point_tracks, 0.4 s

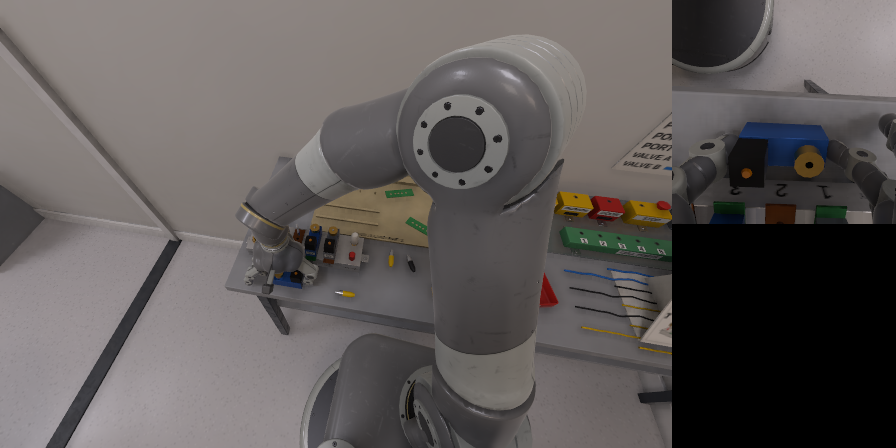R -129 136 747, 0 57 83, -98 -15 10, 78, tips 0 -52 176, 30 95 176, 0 49 178, -30 95 176. Camera 731, 0 -56 -83
0: (278.5, 253.1, 0.648)
1: (304.0, 278.0, 0.742)
2: (268.0, 271.9, 0.752)
3: (0.000, -0.052, 0.176)
4: (0.030, 0.095, 0.176)
5: (0.000, 0.049, 0.178)
6: (-0.030, 0.095, 0.176)

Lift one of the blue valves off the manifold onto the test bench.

0: (274.5, 241.8, 0.609)
1: (304.5, 270.0, 0.702)
2: (261.8, 262.9, 0.713)
3: (0.000, -0.060, 0.177)
4: (0.030, 0.105, 0.171)
5: (0.000, 0.057, 0.178)
6: (-0.030, 0.105, 0.171)
